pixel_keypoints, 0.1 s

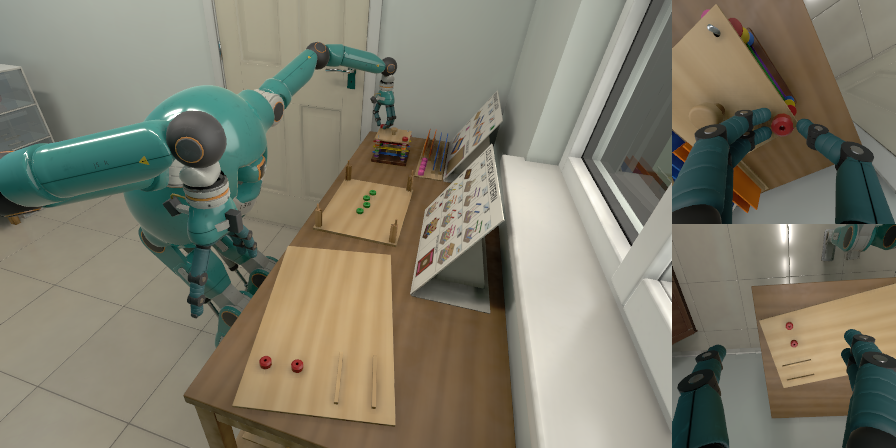R -184 84 598, -3 82 57, 31 -53 78, 126, tips 0 -75 146, 12 74 147, -12 74 147. L 205 -437 1587, -2 83 56, -62 -45 64, 27, tips 0 23 145, 12 -22 146, -12 -21 146. Base. Camera 666, 3 -82 -57

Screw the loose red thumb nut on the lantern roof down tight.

R376484500 L548308499542349493549350505t500496500i500504500m500503500 B500500500
